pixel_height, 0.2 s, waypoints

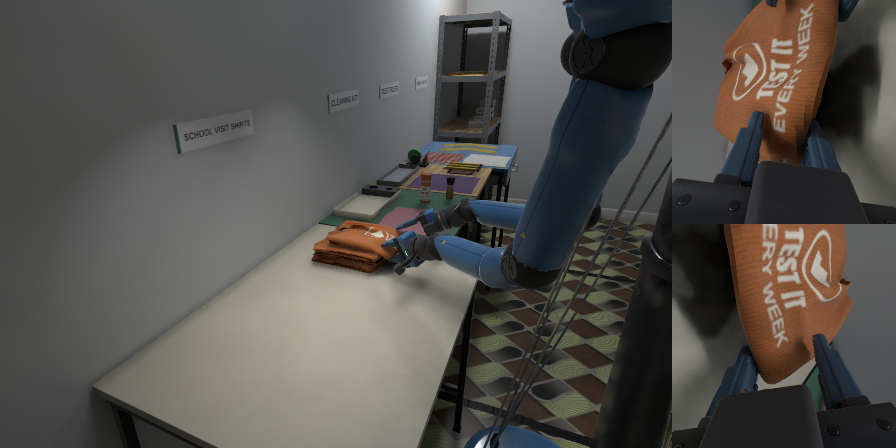R 207 550 1237, -86 46 23, -42 -88 21, 54. L 146 549 1123, -49 42 77, 42 88 -21, 39. Base. Camera 619, -1 37 93, 100 3 0

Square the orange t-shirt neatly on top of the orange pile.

R403235069500500500479 L389250069500500500495 B500500500
